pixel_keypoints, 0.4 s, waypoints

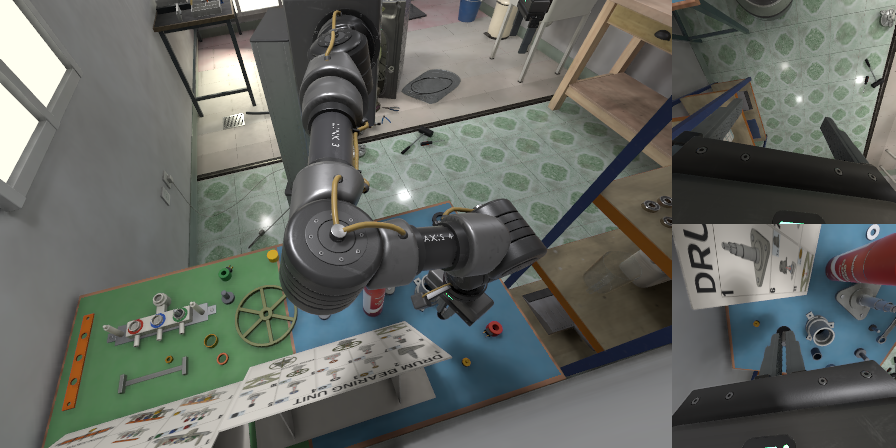R 228 179 633, 6 59 81, -58 -64 51, 7. L 574 -579 954, 6 59 81, 12 -81 58, 110. Base. Camera 852, -6 -59 -81

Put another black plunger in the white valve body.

R623591499612632503604621497 L698157500 B494500491
